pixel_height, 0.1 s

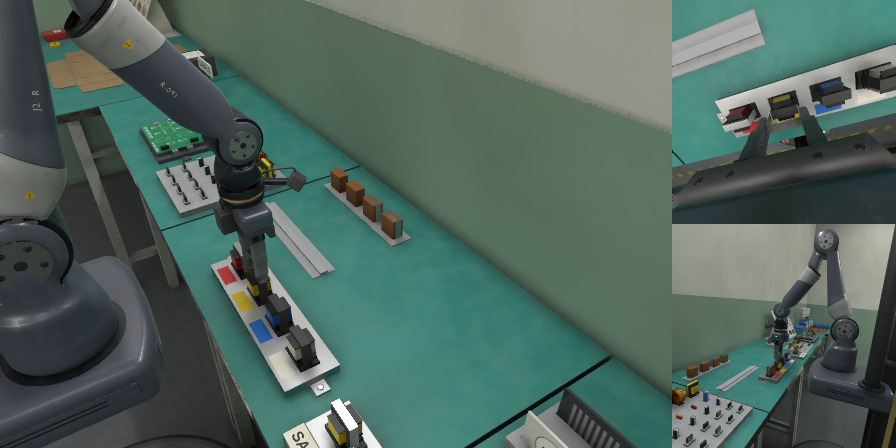R -158 525 648, 0 100 0, 49 0 -87, 44. Base. Camera 618, -3 58 82, 100 5 0

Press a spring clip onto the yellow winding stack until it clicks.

R255264083500500500490 B500500500
